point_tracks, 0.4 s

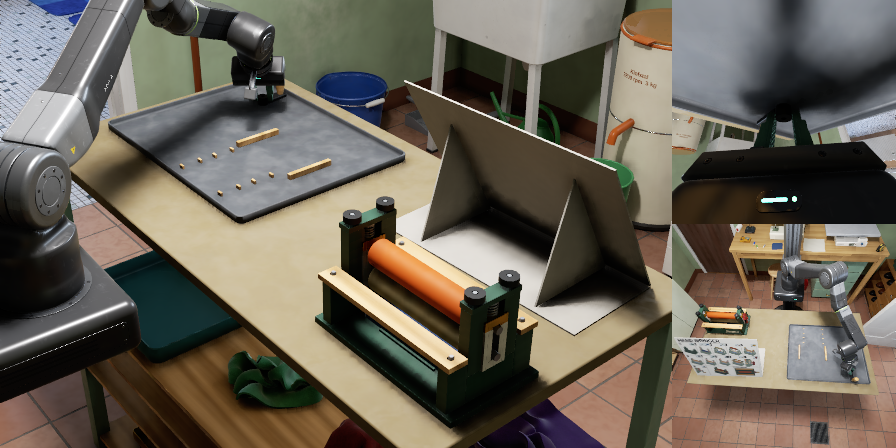R -163 -287 2157, 2 41 91, -100 0 2, 22. Base. Camera 890, -1 -86 -51
0: (256.4, 63.6, 2.047)
1: (271.1, 93.6, 2.156)
2: (252.0, 93.6, 2.158)
base: (0.000, 0.000, 0.000)

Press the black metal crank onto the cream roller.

0: (258.4, 47.8, 2.020)
1: (265.9, 81.1, 2.127)
2: (256.2, 81.0, 2.127)
